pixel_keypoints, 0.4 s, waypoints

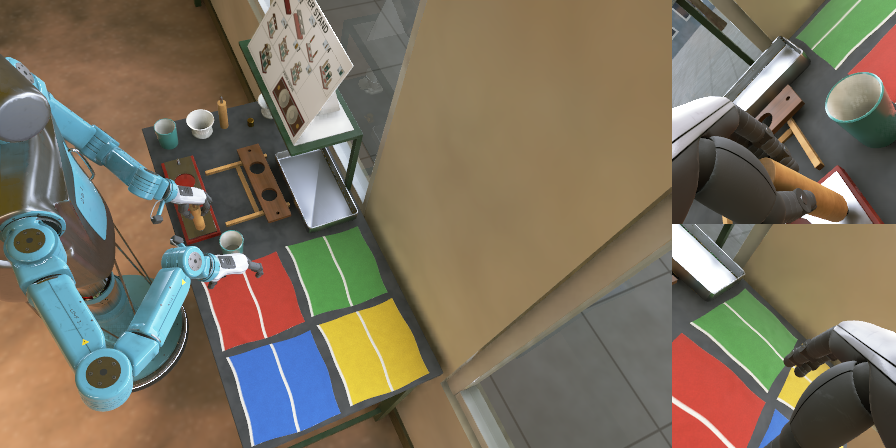R -258 136 1325, -10 50 86, 92 -29 28, 96, tips 15 -12 123, 21 106 124, 4 106 125. L -412 -32 1551, -10 47 88, -92 30 -26, 19, tips 19 -29 124, 20 -62 124, 5 -64 124. Base. Camera 1500, 10 -50 -86

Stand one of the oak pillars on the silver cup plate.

L356454507357487508365484505t502464483i500522491m500514494 B500500500
